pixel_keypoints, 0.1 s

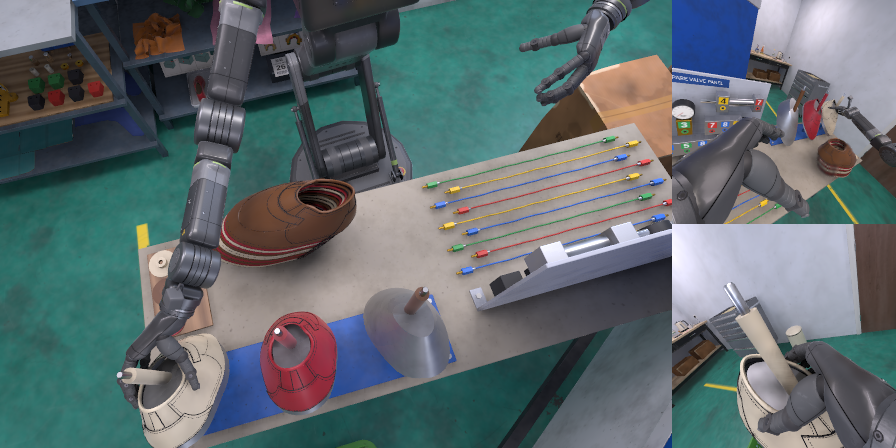R -296 287 702, 23 96 13, -96 25 -11, 83, tips 20 -6 124, 23 91 125, 6 95 126, -11 98 121, -27 94 107. L 377 -295 777, -83 30 47, -7 -89 45, 96, tips 16 12 123, 21 -102 125, 3 -106 126, -13 -107 122, -27 -102 104. Base. Camera 993, -2 -38 -92

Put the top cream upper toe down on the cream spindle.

R311653507357737506305759511t497502500i499500500m499501500r499501500l499501500 L767220499t500499500i500497499m500500500r500501500l499497498 B500500500
